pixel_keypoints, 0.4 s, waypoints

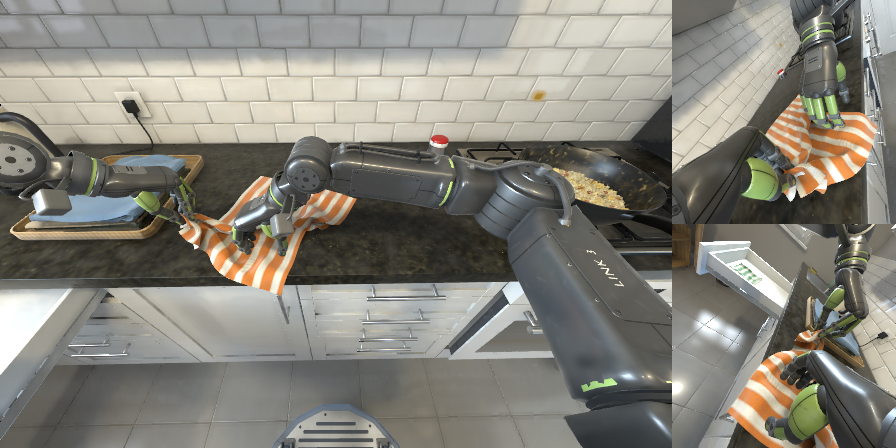R -145 51 485, -2 70 72, -99 -10 7, 55, tips 15 12 124, 21 81 125, 4 82 125, -12 82 121, -27 84 109. L -306 -17 483, 13 61 78, -72 60 -35, 0, tips 15 -37 125, 22 -51 126, 2 -51 126, -12 -47 122, -28 -50 110. Base. Head 0 45. Camera 1355, 0 -71 -71

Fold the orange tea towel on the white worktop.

R414475510448544508410537508t500500500i501500500m500500500r500500500l500500500 L305416499t504461480i497523489m502511494r500500500l500500500 E500500
